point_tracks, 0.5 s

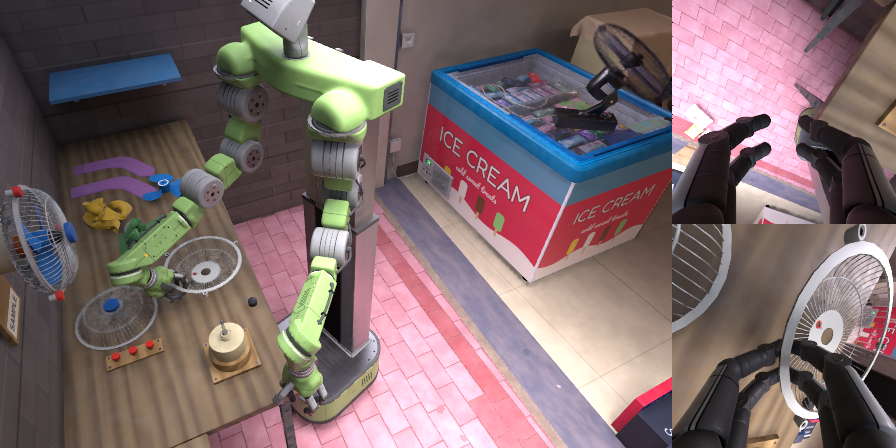R -500 206 1434, 26 32 91, 42 -89 19, 0, tips 19 -3 144, 18 7 146, -18 5 145, -18 -6 145. L -78 432 1114, 0 73 68, -78 -43 46, 30, tips 18 23 147, 18 -23 147, -18 -23 146, -18 23 147. Base. Camera 1196, 0 -74 -68
0: (154.9, 279.9, 1.325)
1: (176.9, 290.4, 1.432)
2: (179.9, 284.7, 1.436)
3: (0.019, -0.003, 0.144)
4: (0.018, 0.007, 0.146)
5: (-0.018, 0.005, 0.145)
6: (-0.018, -0.006, 0.145)
10: (301.1, 372.7, 1.032)
11: (296.2, 391.1, 1.125)
12: (311.2, 403.3, 1.102)
13: (0.018, 0.023, 0.147)
14: (0.018, -0.023, 0.147)
15: (-0.018, -0.023, 0.146)
16: (-0.018, 0.023, 0.147)
base: (0.000, 0.000, 0.000)

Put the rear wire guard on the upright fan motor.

0: (140.3, 264.1, 1.295)
1: (169.1, 281.0, 1.387)
2: (173.7, 276.7, 1.385)
3: (0.019, 0.033, 0.111)
4: (0.018, -0.047, 0.087)
5: (-0.018, -0.046, 0.088)
6: (-0.018, 0.046, 0.087)
10: (300.8, 372.5, 1.032)
11: (295.9, 390.9, 1.125)
12: (310.9, 403.1, 1.102)
15: (-0.018, -0.023, 0.147)
